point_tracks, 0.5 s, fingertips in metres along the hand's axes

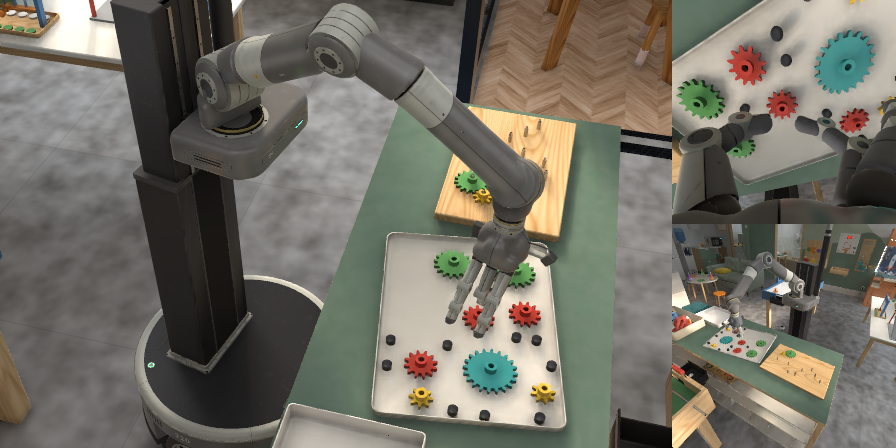R 316 136 1700, -2 76 65, -58 52 -63, 27, tips 0 -27 158, 30 124 157, 0 24 160, -30 124 157. Base. Camera 1350, 0 -74 -67
0: (502.1, 246.6, 1.622)
1: (498.4, 284.2, 1.715)
2: (487.5, 297.8, 1.685)
3 thumb: (0.000, -0.027, 0.158)
4 index: (0.030, 0.124, 0.157)
5 middle: (0.000, 0.024, 0.160)
6 ring: (-0.030, 0.124, 0.157)
base: (0.000, 0.000, 0.000)

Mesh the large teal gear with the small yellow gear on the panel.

0: (503.1, 297.4, 1.557)
1: (499.7, 333.9, 1.650)
2: (487.1, 348.2, 1.621)
